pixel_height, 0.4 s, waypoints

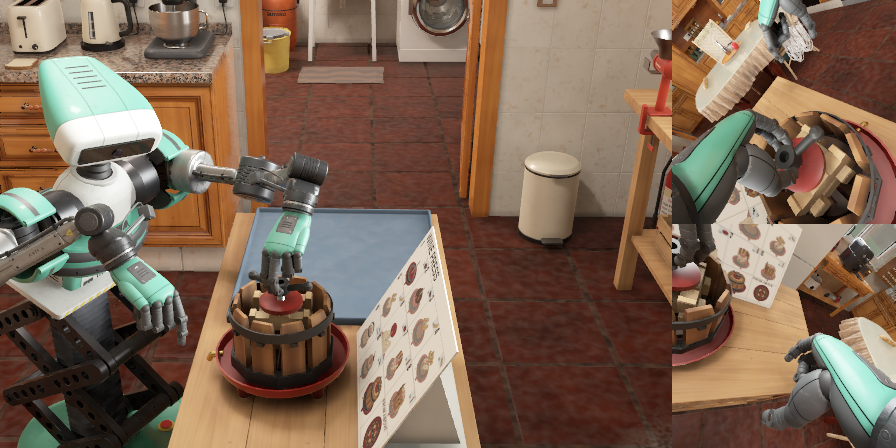R -306 816 1175, 0 100 0, 86 0 -51, 51, tips 15 2 124, 15 92 125, 6 43 74, -10 40 66, -21 39 60. L -110 820 1338, 1 100 -3, 38 2 92, 27, tips 15 -26 124, 24 -68 126, 6 -68 126, -10 -43 56, -22 -42 51. Base. Camera 1030, 0 46 89, 100 0 0

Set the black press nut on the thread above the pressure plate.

R160329215500500500499t500500500i500500500m500500499l500500499 L279275224500500500505t500504500i500498500m500497500r500500500l501501501 B500500500
